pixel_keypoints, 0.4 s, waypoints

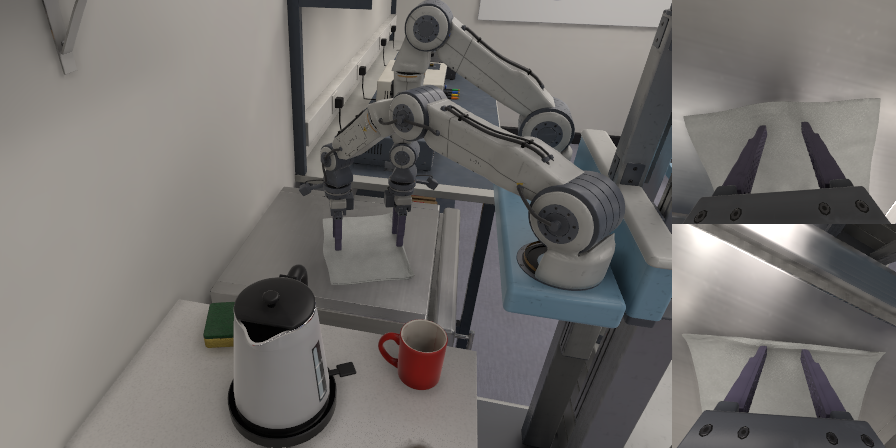R 166 32 1292, 0 84 54, 9 53 -84, 49. L 3 41 1276, 0 84 54, -9 -54 84, 50. Camera 745, 0 -84 -54

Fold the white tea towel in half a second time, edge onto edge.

R563466507557515504561533510 L500472507499521503501539511
